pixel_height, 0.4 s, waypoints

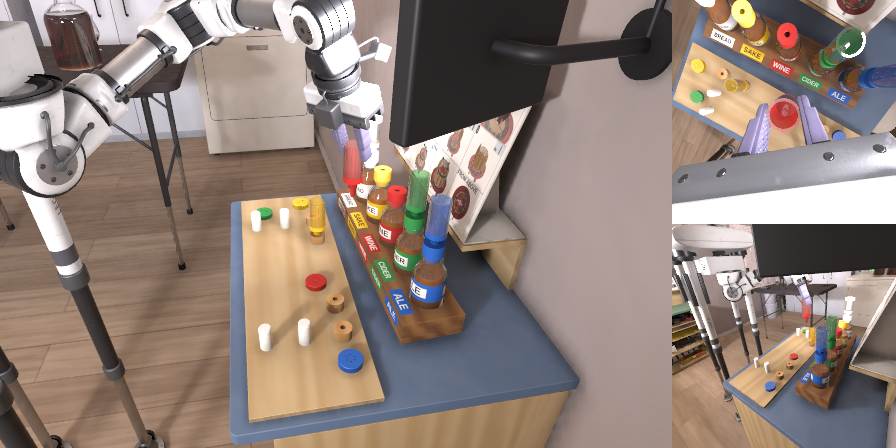R 33 320 699, 22 94 26, 79 -1 -62, 33. Base. Camera 606, 0 56 83, 100 -1 0

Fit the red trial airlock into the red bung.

R392104342500500500496 B500500500
